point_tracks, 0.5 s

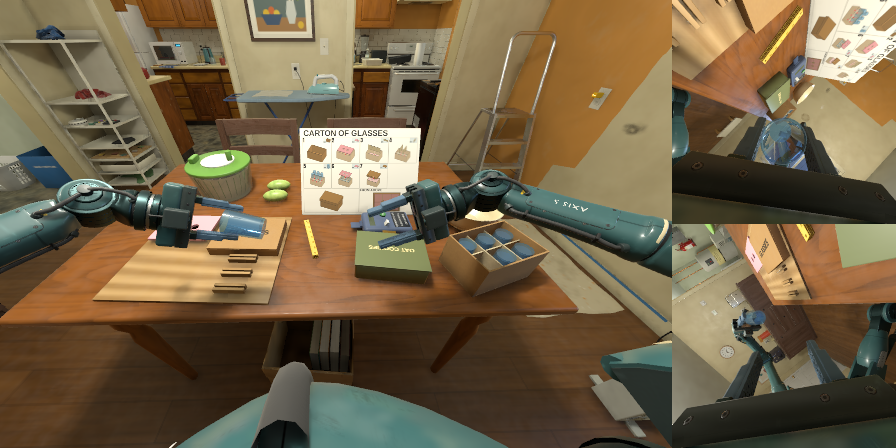R 86 8 443, -93 33 13, 36 87 35, 62. L -210 -3 462, 85 14 52, 22 -97 -11, 50. Base. Head -9 40. Camera 1269, 0 -77 -64
0: (438.7, 206.3, 0.427)
1: (372.1, 208.6, 0.428)
2: (384.2, 244.5, 0.457)
10: (160.7, 211.9, 0.400)
11: (236.2, 204.9, 0.458)
12: (230.3, 237.6, 0.466)
base: (0.000, 0.000, 0.000)
head: (-0.164, 0.697)

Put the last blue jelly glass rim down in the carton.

0: (385.6, 223.4, 0.428)
1: (321.9, 203.9, 0.420)
2: (323.8, 245.2, 0.441)
10: (198.2, 226.3, 0.394)
11: (268.5, 208.4, 0.435)
12: (269.3, 238.7, 0.442)
